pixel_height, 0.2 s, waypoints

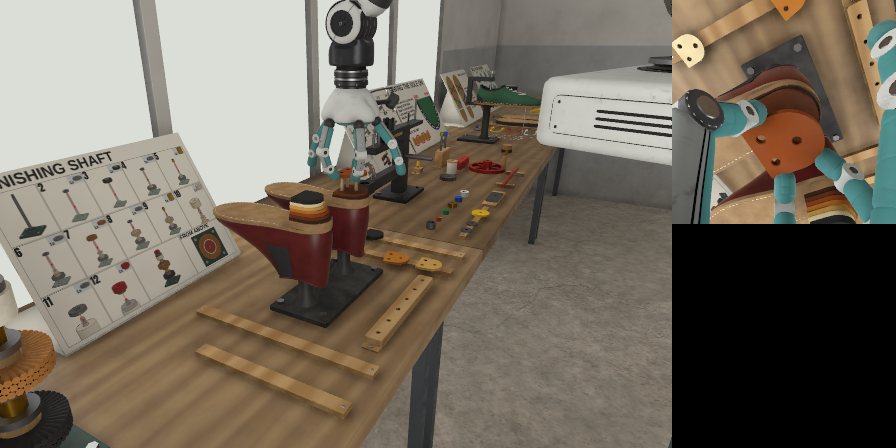R 25 235 866, -1 100 0, -34 0 -94, 52, tips 0 -34 147, 90 -29 145, 19 29 147, -19 28 147, -89 -29 145. Camera 464, 0 37 93, 100 1 0

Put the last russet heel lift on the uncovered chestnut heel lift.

R349171223502492502485t500513496i500500500m497491497r502490497l500500500
